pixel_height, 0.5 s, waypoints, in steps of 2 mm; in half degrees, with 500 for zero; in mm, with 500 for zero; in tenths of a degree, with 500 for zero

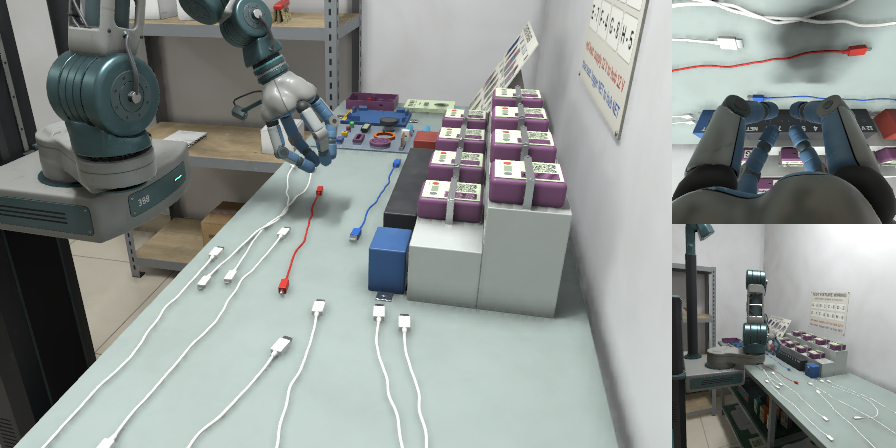R -35 354 1011, 45 88 -11, 78 -33 53, 27, tips 0 -23 158, 24 0 158, 0 23 158, -23 0 157. Base. Camera 1276, 0 44 90, 100 1 0

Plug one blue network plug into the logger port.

R335164457499500500485t500507500i492500500m500491500r507500501
